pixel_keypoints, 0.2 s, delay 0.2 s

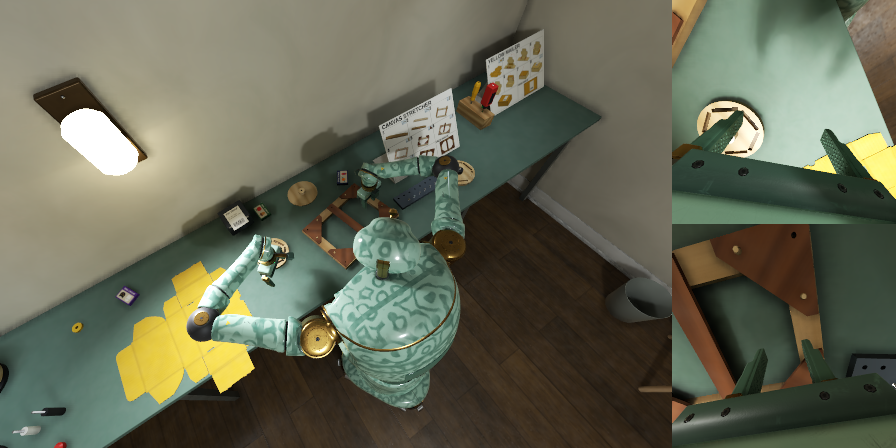R 151 -102 1400, 8 50 86, 69 -66 31, 49. L -234 184 1200, 10 51 86, -25 85 -47, 108. Base. Camera 1999, -9 -51 -86

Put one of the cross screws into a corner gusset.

R555436499548468499557454499 L432549500435590500446546500 B500500500
